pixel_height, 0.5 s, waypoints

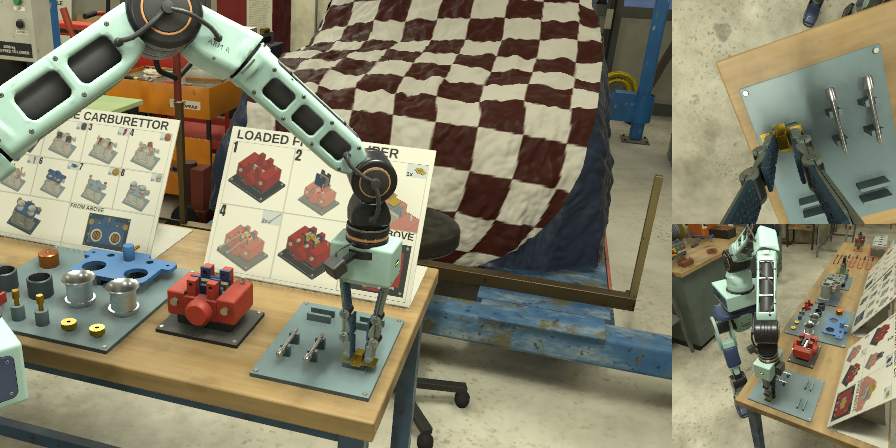R 63 594 979, 0 100 0, -94 0 34, 20. Base. Camera 627, 2 37 93, 100 -4 0

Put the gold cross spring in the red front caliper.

R359345034500500500480
